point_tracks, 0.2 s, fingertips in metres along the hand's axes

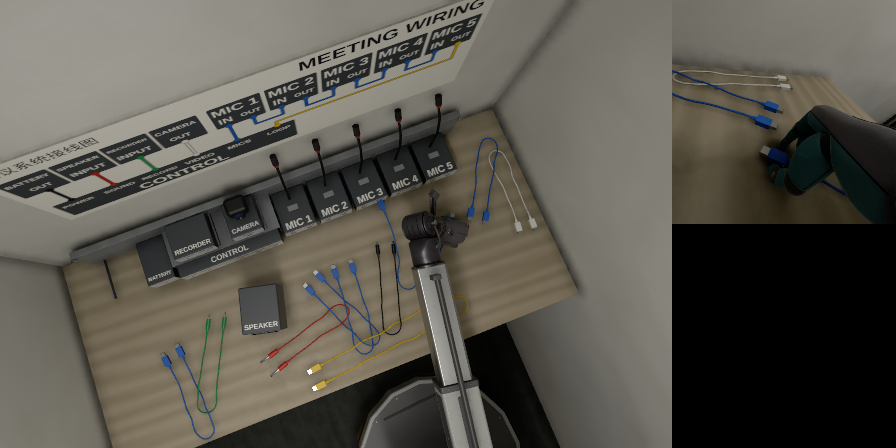R 339 -3 1413, 9 -15 98, 94 33 -4, 13, tips 15 25 121, 15 70 123, 6 36 87, -9 32 78, -18 32 70. Base. Camera 1404, 0 -18 -98
0: (456.7, 228.8, 1.295)
1: (445.0, 220.1, 1.414)
2: (455.6, 223.8, 1.413)
3 thumb: (0.015, 0.025, 0.121)
4 index: (0.015, 0.070, 0.123)
5 middle: (0.006, 0.036, 0.087)
6 ring: (-0.009, 0.032, 0.078)
7 little: (-0.018, 0.032, 0.070)
base: (0.000, 0.000, 0.000)

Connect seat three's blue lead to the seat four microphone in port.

0: (456.7, 228.9, 1.294)
1: (446.0, 220.6, 1.412)
2: (454.6, 223.6, 1.411)
3 thumb: (0.016, 0.033, 0.119)
4 index: (0.016, 0.064, 0.122)
6 ring: (-0.009, 0.031, 0.076)
7 little: (-0.018, 0.032, 0.071)
